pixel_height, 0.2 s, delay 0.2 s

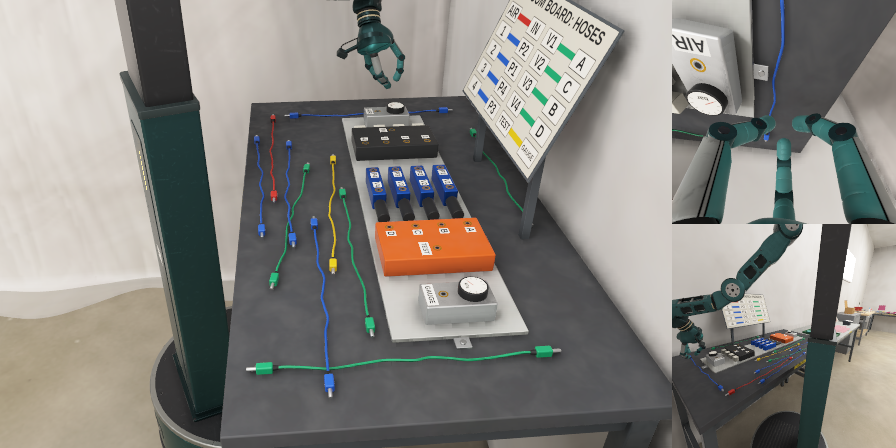R 138 557 1573, 36 93 5, 23 -14 96, 25, tips 0 -21 152, 18 10 152, -18 10 152. Base. Camera 647, 0 54 84, 100 0 0

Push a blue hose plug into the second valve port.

R402079091475435478501t500500500i500500500m500500500 B500500500
